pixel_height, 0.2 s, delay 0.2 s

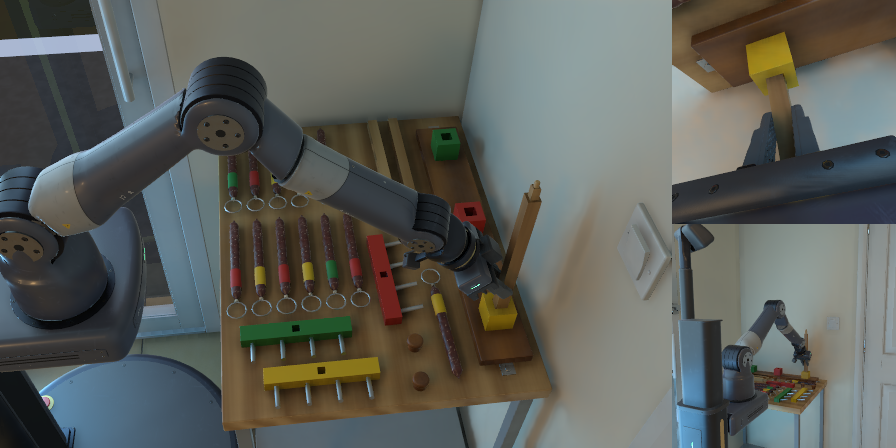R 276 960 712, 64 76 8, -11 0 99, 19. Base. Camera 1078, 1 75 66, 100 -1 0

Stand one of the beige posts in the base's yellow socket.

R497292092500501500512 B500500500
